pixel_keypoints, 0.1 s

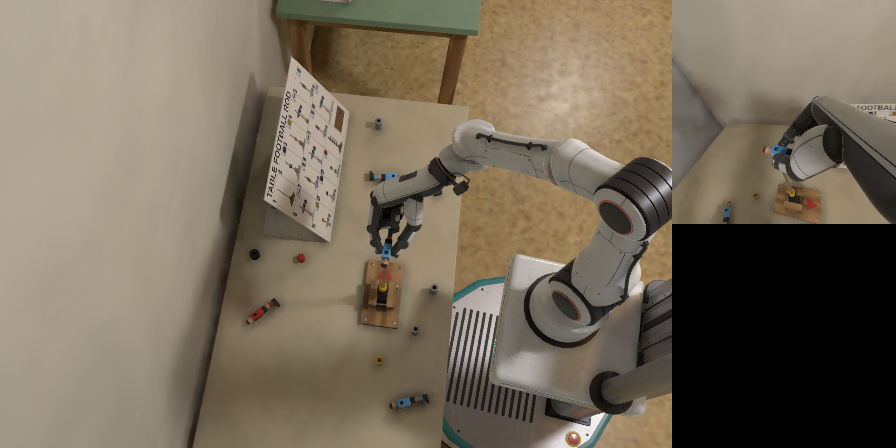R 113 51 1456, -13 89 44, -97 -20 11, 2, tips 22 50 176, 22 83 178, 10 64 88, -15 61 79, -31 59 72. Base. Camera 1759, -4 -36 -93

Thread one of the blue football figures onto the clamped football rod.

R559466517553540517546538516t502516495i503483494m500500500r500500500l501500500 B500500500
